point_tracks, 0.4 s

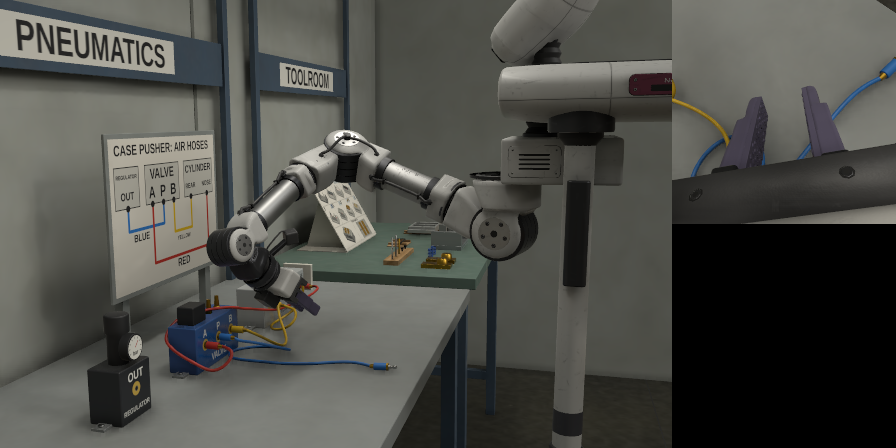R -57 160 1408, 57 54 62, 69 10 -72, 31. Base. Camera 468, -1 -99 -14
0: (266.5, 274.9, 1.333)
1: (296.8, 303.1, 1.426)
2: (314.1, 307.8, 1.390)
base: (0.000, 0.000, 0.000)

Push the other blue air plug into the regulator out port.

0: (268.5, 272.9, 1.353)
1: (309.9, 303.3, 1.426)
2: (320.5, 309.2, 1.380)
